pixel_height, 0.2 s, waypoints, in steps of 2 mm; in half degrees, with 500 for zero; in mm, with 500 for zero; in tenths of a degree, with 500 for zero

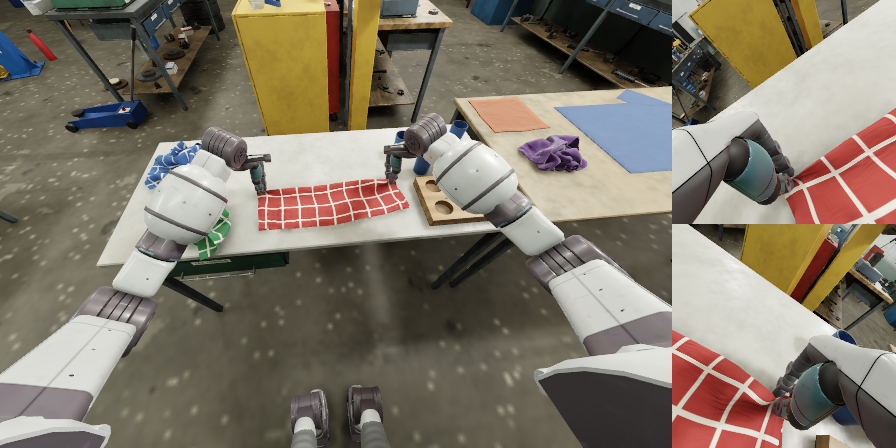R 211 609 615, 2 99 -14, -10 14 98, 0, tips 23 46 153, 32 65 155, 6 61 154. L -273 608 561, 1 99 -15, 11 -15 -98, 0, tips 20 -48 153, 30 -63 155, 6 -60 154. Base. Camera 1444, 0 84 55, 100 0 0

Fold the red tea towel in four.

R390175415501500500500t502529488i496480491m500492495 L261185416502500500500t504471488i499523490m501508496 B500500500
